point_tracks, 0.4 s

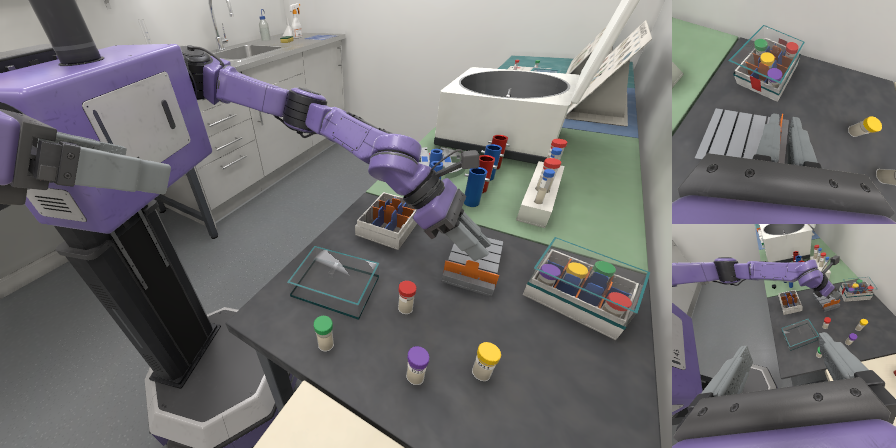R -211 -59 338, 58 5 81, 77 30 -57, 94. L 245 40 564, 71 70 9, -47 56 -68, 16. Camera 482, -6 -79 -61
0: (-48.6, 134.0, 0.240)
1: (108.8, 155.6, 0.370)
2: (155.4, 177.6, 0.306)
10: (429.8, 196.9, 0.553)
11: (475.6, 252.9, 0.552)
12: (479.2, 240.1, 0.576)

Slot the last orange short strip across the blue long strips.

0: (-48.5, 133.4, 0.240)
1: (108.8, 155.2, 0.370)
2: (155.4, 177.1, 0.306)
10: (428.7, 205.8, 0.564)
11: (473.9, 260.4, 0.563)
12: (477.3, 247.5, 0.587)
